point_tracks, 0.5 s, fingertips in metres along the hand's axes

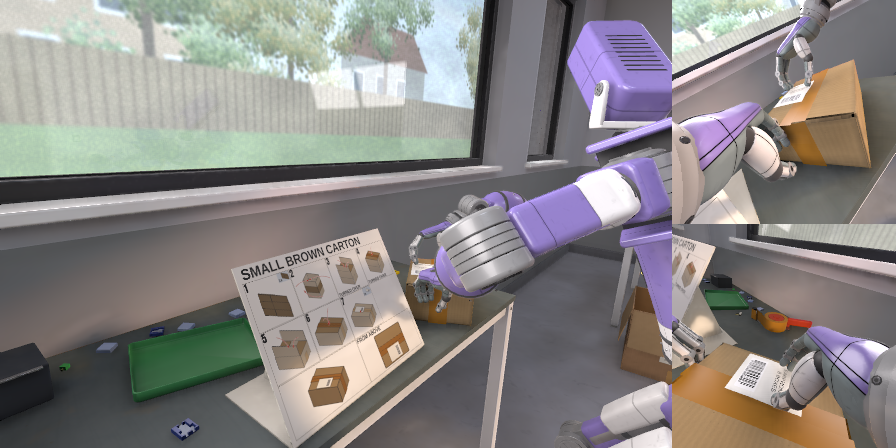R 273 115 1125, -23 97 -12, -95 -20 22, 44, tips 12 18 124, 21 76 125, 4 77 125, -13 77 122. L 254 202 964, 0 85 53, 37 50 -79, 26, tips 15 -26 125, 21 -67 125, 4 -67 125, -13 -68 121. Base. Camera 477, 2 -98 -22
0: (433.3, 222.6, 1.140)
1: (436.3, 263.4, 1.117)
2: (414.9, 258.7, 1.132)
3 thumb: (0.012, 0.018, 0.124)
4 index: (0.021, 0.076, 0.125)
5 middle: (0.004, 0.077, 0.125)
6 ring: (-0.013, 0.077, 0.122)
10: (440.2, 264.6, 0.900)
11: (438.4, 307.2, 0.945)
12: (428.1, 295.4, 0.982)
13 thumb: (0.015, -0.026, 0.125)
14 index: (0.021, -0.067, 0.125)
15 middle: (0.004, -0.067, 0.125)
16 ring: (-0.013, -0.068, 0.121)
base: (0.000, 0.000, 0.000)

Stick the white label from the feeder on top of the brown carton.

0: (433.2, 228.7, 1.094)
1: (436.8, 271.5, 1.072)
2: (413.4, 266.2, 1.087)
3 thumb: (0.011, 0.014, 0.124)
6 ring: (-0.013, 0.076, 0.122)
10: (439.9, 264.7, 0.901)
11: (438.1, 307.3, 0.946)
12: (427.8, 295.4, 0.983)
14 index: (0.021, -0.068, 0.126)
